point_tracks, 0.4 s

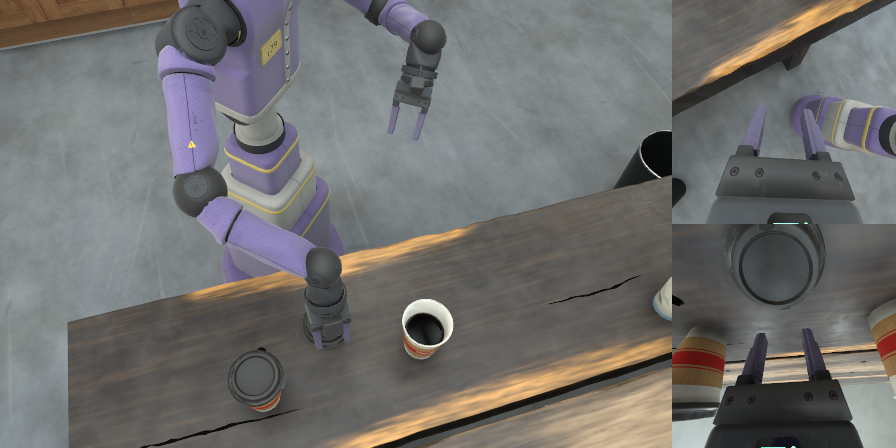R -7 202 944, 9 75 65, 96 -23 14, 40. L 135 -185 1054, -21 92 33, -94 -28 18, 40. Camera 1746, -1 -53 -85
0: (324.3, 291.6, 0.866)
1: (314.8, 341.2, 0.940)
2: (347.4, 332.4, 0.948)
10: (419.1, 68.2, 1.014)
11: (388.6, 125.8, 1.059)
12: (417.8, 133.4, 1.048)

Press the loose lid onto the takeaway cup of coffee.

0: (325.3, 298.0, 0.882)
1: (315.8, 346.2, 0.956)
2: (347.8, 337.5, 0.964)
10: (419.1, 68.3, 1.014)
11: (388.6, 125.9, 1.059)
12: (417.8, 133.6, 1.049)
